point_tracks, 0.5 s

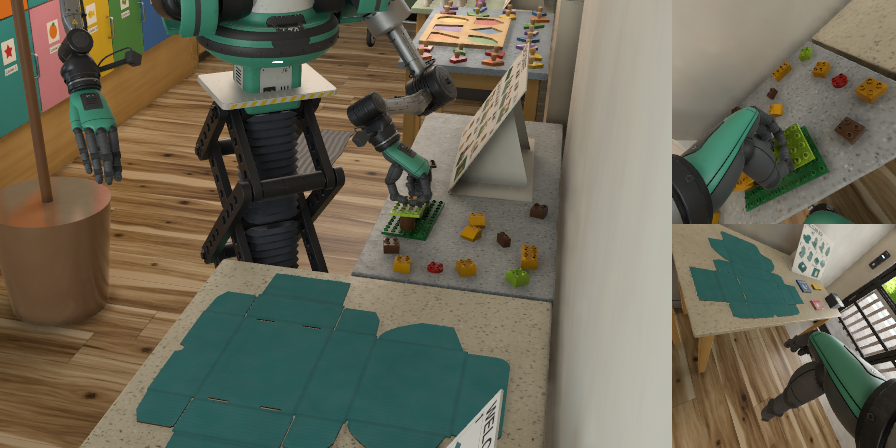R -422 -110 1655, -2 90 44, 44 40 -81, 96, tips 15 -12 123, 21 106 124, 4 106 125, -13 107 122, -28 104 102. L 153 -37 1879, -2 90 43, -95 -15 27, 0, tips 18 -37 105, 19 -54 107, 7 -44 73, -10 -40 65, -21 -39 59. Base. Camera 843, 2 -90 -44
0: (99.6, 101.1, 1.603)
1: (98.9, 152.9, 1.702)
2: (113.6, 174.7, 1.608)
3: (0.015, -0.012, 0.123)
4: (0.021, 0.106, 0.124)
5: (0.004, 0.106, 0.125)
6: (-0.013, 0.107, 0.122)
7: (-0.028, 0.104, 0.102)
10: (411.3, 151.8, 1.827)
11: (403.5, 204.8, 1.881)
12: (412.8, 206.2, 1.876)
13: (0.018, -0.037, 0.105)
14: (0.019, -0.054, 0.107)
15: (0.007, -0.044, 0.073)
16: (-0.010, -0.040, 0.065)
17: (-0.021, -0.039, 0.059)
base: (0.000, 0.000, 0.000)

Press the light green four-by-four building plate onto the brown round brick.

0: (99.6, 101.1, 1.603)
1: (99.0, 152.9, 1.702)
2: (113.6, 174.7, 1.608)
10: (411.1, 160.6, 1.835)
11: (403.4, 213.1, 1.889)
12: (412.7, 214.5, 1.884)
13: (0.017, -0.036, 0.107)
14: (0.019, -0.057, 0.108)
15: (0.006, -0.043, 0.074)
16: (-0.011, -0.040, 0.066)
17: (-0.021, -0.039, 0.060)
